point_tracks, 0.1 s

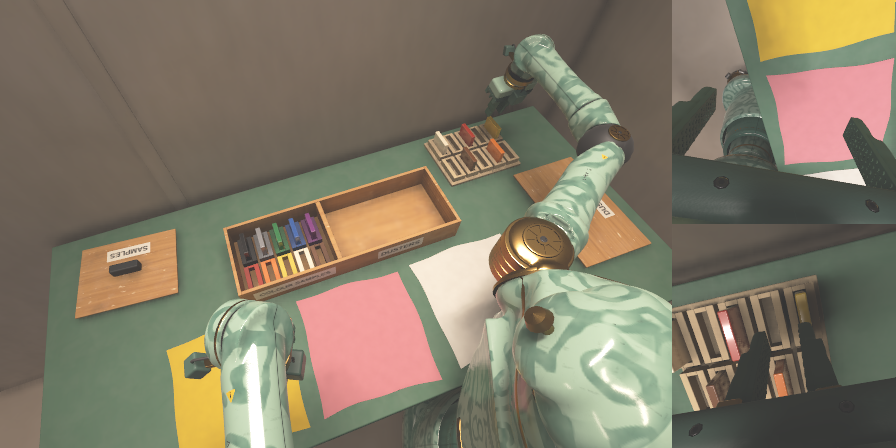R 447 -322 1079, -5 34 94, 94 -30 16, 26. L -83 234 584, 4 54 84, 9 -84 54, 110. Base. Camera 870, -4 -54 -84
0: (514.7, 78.9, 0.966)
1: (486.8, 110.7, 1.075)
2: (501.0, 106.5, 1.082)
10: (265.4, 356.9, 0.483)
11: (287.5, 334.1, 0.619)
12: (273.0, 424.3, 0.549)
base: (0.000, 0.000, 0.000)

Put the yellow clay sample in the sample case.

0: (518.3, 81.0, 0.984)
1: (490.7, 111.8, 1.093)
2: (504.7, 107.7, 1.100)
10: (265.0, 357.1, 0.484)
11: (287.3, 334.3, 0.619)
12: (272.7, 424.5, 0.549)
